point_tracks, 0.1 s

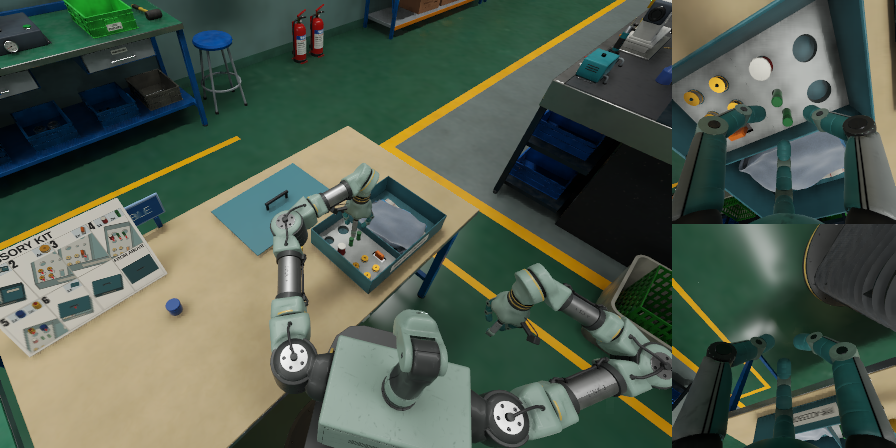R 452 289 982, -5 64 77, -97 -22 11, 27, tips 0 -21 146, 19 11 147, -19 11 147. L 68 10 1234, -8 63 78, -75 -55 37, 49, tips 0 33 147, 28 -16 147, -28 -16 147. Base. Camera 1062, 5 -64 -77
0: (512.3, 305.2, 0.890)
1: (501.8, 326.2, 0.980)
2: (485.1, 322.1, 0.985)
3: (0.000, -0.021, 0.146)
4: (0.019, 0.011, 0.147)
5: (-0.019, 0.011, 0.147)
10: (358.2, 203.2, 1.141)
11: (346.6, 220.5, 1.247)
12: (361.4, 231.0, 1.222)
13: (0.000, 0.033, 0.147)
14: (0.028, -0.016, 0.147)
15: (-0.028, -0.016, 0.147)
base: (0.000, 0.000, 0.000)

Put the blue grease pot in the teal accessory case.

0: (512.3, 305.0, 0.890)
1: (501.8, 326.1, 0.979)
2: (485.1, 322.0, 0.985)
3: (0.000, -0.021, 0.147)
10: (345.5, 205.7, 1.108)
11: (333.5, 223.6, 1.214)
12: (352.4, 234.5, 1.187)
13: (0.000, 0.038, 0.147)
14: (0.033, -0.019, 0.146)
15: (-0.033, -0.019, 0.147)
